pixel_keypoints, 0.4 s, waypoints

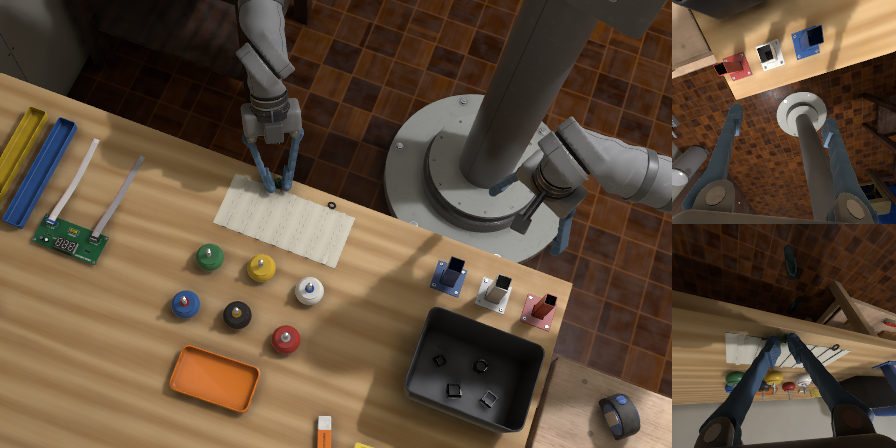R -106 -76 1598, 4 77 64, 99 -13 9, 12. L 318 -12 1452, -4 35 94, -68 -70 23, 124. Camera 1492, 4 -35 -94

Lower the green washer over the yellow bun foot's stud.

R437354501436438502450435501 L709446500
